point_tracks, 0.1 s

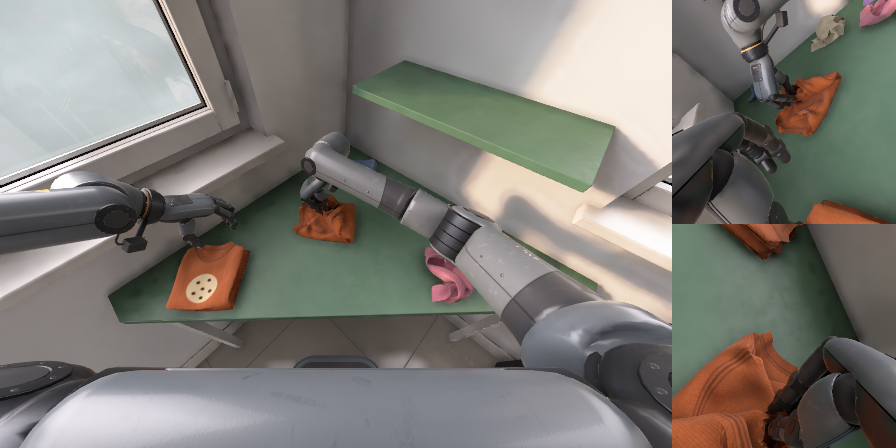R -48 -51 730, 32 56 77, -95 13 30, 0, tips 14 35 124, 24 50 125, 6 52 125, -13 48 121. L -288 21 536, 1 58 81, -70 59 -41, 62, tips 17 -7 123, 27 -86 125, 6 -86 125, -16 -86 121. Base. Head 0 54. Camera 1401, 0 -58 -81
0: (304.7, 181.8, 0.638)
1: (323.1, 207.0, 0.727)
2: (317.4, 207.9, 0.733)
3: (0.014, 0.035, 0.124)
4: (0.024, 0.050, 0.125)
5: (0.006, 0.052, 0.125)
6: (-0.013, 0.048, 0.121)
10: (187.6, 198.2, 0.438)
11: (198.5, 242.5, 0.519)
12: (230.2, 221.8, 0.553)
13: (0.017, -0.007, 0.123)
14: (0.027, -0.086, 0.125)
15: (0.006, -0.086, 0.125)
16: (-0.016, -0.086, 0.121)
base: (0.000, 0.000, 0.000)
head: (0.000, 0.949)

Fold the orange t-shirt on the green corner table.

0: (301.4, 182.3, 0.641)
1: (320.5, 207.2, 0.729)
2: (314.8, 208.1, 0.736)
3: (0.020, 0.068, 0.110)
4: (0.022, 0.032, 0.117)
5: (0.006, 0.041, 0.120)
10: (187.6, 198.3, 0.439)
11: (198.5, 242.5, 0.519)
12: (230.1, 221.8, 0.553)
